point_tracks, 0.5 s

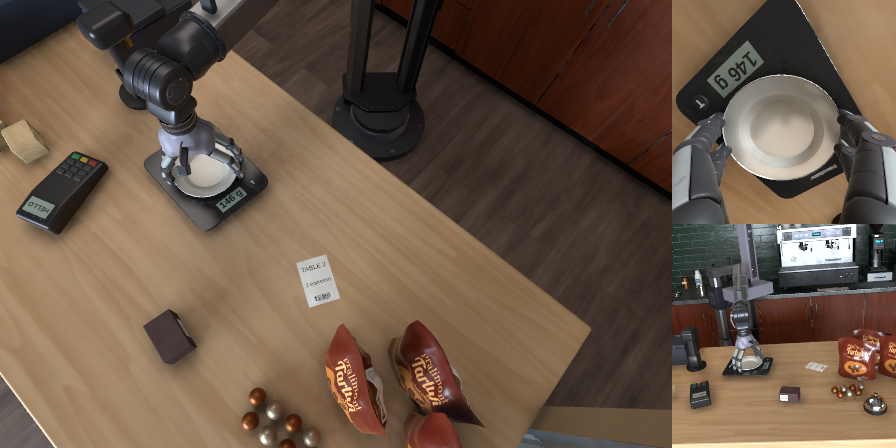R -266 -112 817, -3 40 92, -99 11 -8, 119, tips 19 -71 147, 18 64 147, -18 65 147, -18 -70 146. Camera 746, 3 -40 -92
0: (185.0, 131.7, 0.707)
1: (238.3, 164.3, 0.823)
2: (168.0, 171.1, 0.812)
3: (0.019, -0.071, 0.147)
4: (0.018, 0.064, 0.147)
5: (-0.018, 0.065, 0.147)
6: (-0.018, -0.070, 0.146)

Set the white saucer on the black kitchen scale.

0: (184.6, 132.1, 0.707)
1: (238.8, 164.5, 0.823)
2: (167.1, 171.6, 0.812)
3: (0.019, -0.074, 0.146)
4: (0.018, 0.066, 0.147)
5: (-0.018, 0.067, 0.147)
6: (-0.018, -0.071, 0.146)
